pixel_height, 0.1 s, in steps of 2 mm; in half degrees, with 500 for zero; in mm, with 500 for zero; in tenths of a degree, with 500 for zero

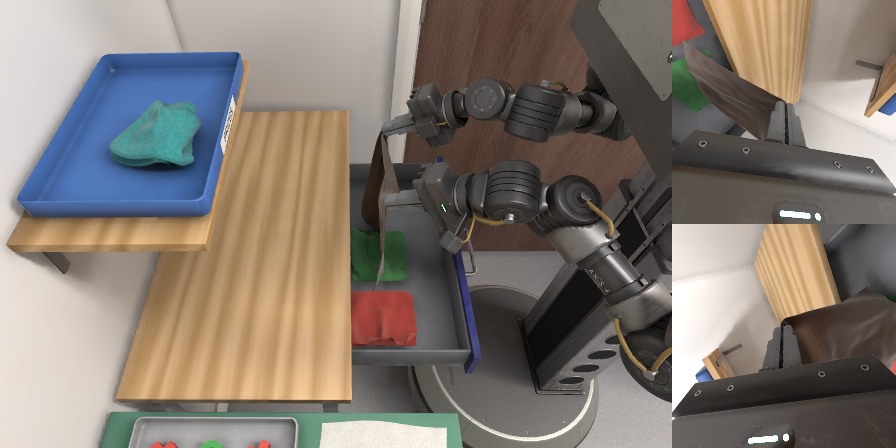R 95 596 710, -79 54 30, 50 84 -20, 2. L 87 595 510, -75 53 38, -48 -85 24, 2. Base. Camera 1557, -2 79 61, 100 2 0

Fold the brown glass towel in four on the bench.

R389127480500500500503 L393201481500500500498 B500500500
